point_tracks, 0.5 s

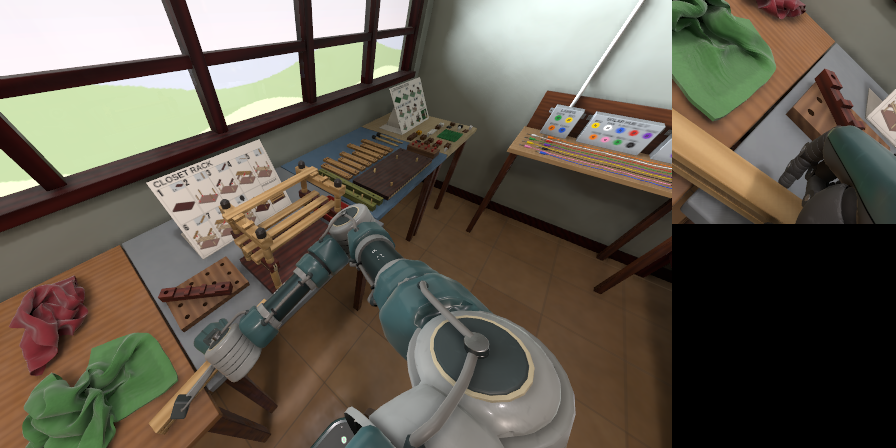R -290 327 572, -6 69 72, -85 -42 32, 19, tips 16 25 124, 15 73 125, 7 44 67, -10 42 57, -22 41 51. Base. Camera 670, 0 -71 -70
0: (202.5, 337.7, 0.485)
1: (225.0, 357.9, 0.565)
2: (214.4, 348.6, 0.578)
3: (0.016, 0.025, 0.124)
4: (0.015, 0.073, 0.125)
5: (0.007, 0.044, 0.067)
6: (-0.010, 0.042, 0.057)
7: (-0.022, 0.041, 0.051)
base: (0.000, 0.000, 0.000)

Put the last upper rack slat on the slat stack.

0: (196.7, 328.8, 0.467)
1: (221.1, 351.3, 0.547)
2: (209.6, 341.3, 0.561)
3: (0.015, 0.021, 0.125)
4: (0.015, 0.071, 0.125)
5: (0.007, 0.043, 0.074)
6: (-0.010, 0.041, 0.064)
7: (-0.022, 0.041, 0.058)
